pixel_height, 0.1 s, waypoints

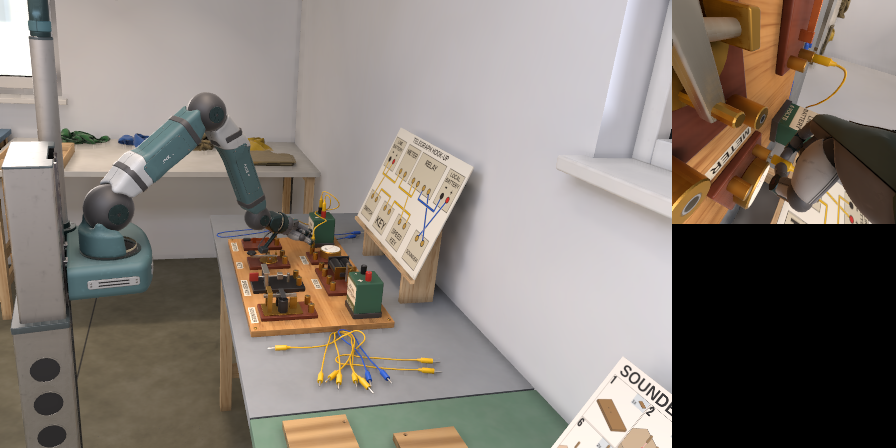R -16 683 1769, 90 44 4, -6 4 100, 0, tips 18 35 107, 18 56 109, 6 45 63. Base. Camera 755, 2 33 94, 100 -7 0

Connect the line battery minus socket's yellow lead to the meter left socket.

R314241069499501500500t503523484i505478482m500500500 B501500500
